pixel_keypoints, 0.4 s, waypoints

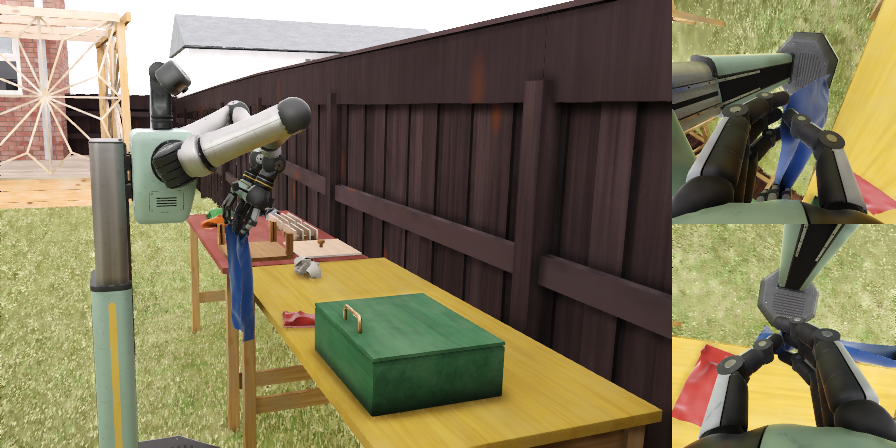R -298 18 1990, -44 90 1, -54 -28 79, 0, tips 0 -10 144, 23 -2 145, 0 7 149, -23 -2 145. L -362 -13 2158, -44 90 1, 83 41 39, 0, tips 0 7 146, 23 -3 146, 0 -10 149, -23 1 146. Base. Camera 634, 1 -98 -18

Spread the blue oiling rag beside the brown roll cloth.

R422458500t500505498i500500500m500491496r500500500 L410447500398497501391492499t500490495i500502499m500511496r500502499 B500500500
